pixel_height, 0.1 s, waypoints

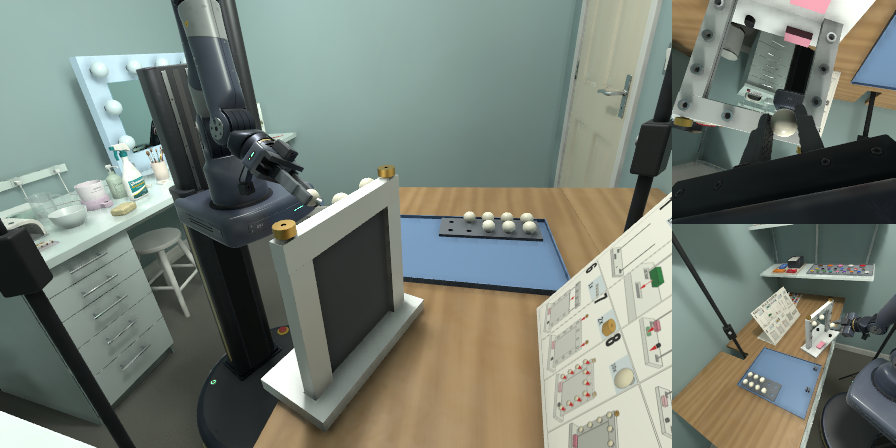R -72 209 562, 64 52 -57, 34 47 81, 28. Base. Camera 454, -5 43 90, 99 12 0

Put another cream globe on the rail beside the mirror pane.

R288214253484513477473 B500500500
